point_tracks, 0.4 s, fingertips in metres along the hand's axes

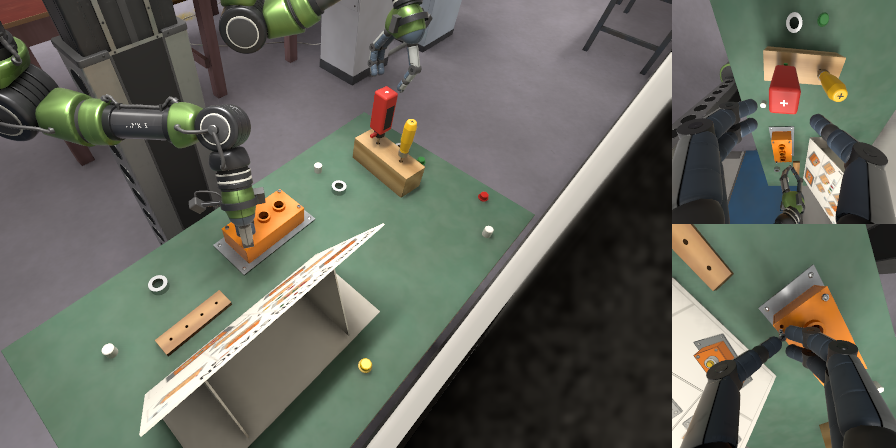R -182 21 795, -7 55 83, -28 -81 51, 3, tips 0 -11 144, 12 10 146, -12 8 145. L 121 -331 879, -19 68 71, 63 64 -44, 58, tips 0 38 145, 12 -37 147, -12 -37 146. Base. Camera 1604, 6 -61 -79
0: (237.7, 197.6, 0.696)
1: (246.4, 237.9, 0.790)
2: (244.6, 228.5, 0.801)
3 thumb: (0.000, -0.011, 0.144)
4 index: (0.012, 0.010, 0.146)
5 middle: (-0.012, 0.008, 0.145)
10: (405.9, 19.9, 0.793)
11: (401.2, 84.2, 0.861)
12: (377.1, 67.8, 0.896)
13 thumb: (0.000, 0.038, 0.145)
14 index: (0.012, -0.037, 0.147)
15 middle: (-0.012, -0.037, 0.146)
base: (0.000, 0.000, 0.000)

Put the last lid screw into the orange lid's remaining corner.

0: (240.4, 199.6, 0.698)
1: (247.3, 238.7, 0.793)
2: (245.5, 229.8, 0.803)
4 index: (0.012, 0.008, 0.145)
10: (405.9, 20.0, 0.794)
11: (401.2, 84.2, 0.862)
12: (377.2, 67.8, 0.896)
